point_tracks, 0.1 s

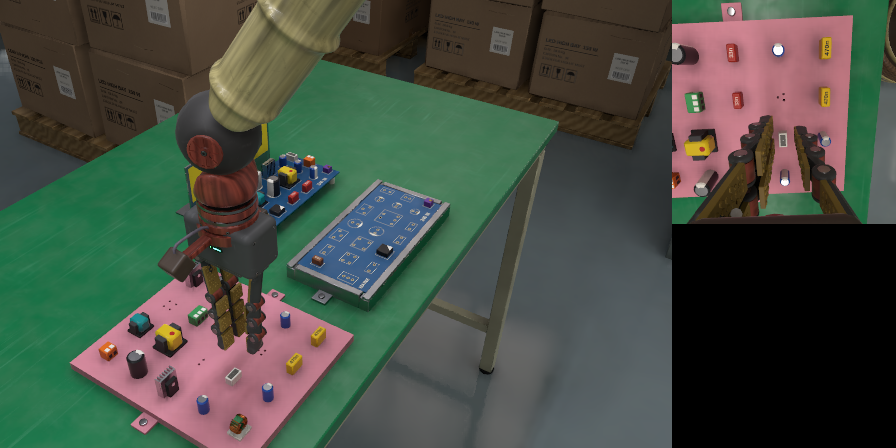R -114 133 793, 0 80 60, 85 32 -42, 22. Camera 659, 1 -80 -60
0: (233.0, 256.1, 0.721)
1: (228.6, 324.8, 0.802)
2: (255.4, 338.2, 0.784)

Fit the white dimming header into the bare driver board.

0: (221.3, 279.6, 0.720)
1: (217.3, 346.4, 0.800)
2: (243.9, 360.4, 0.782)
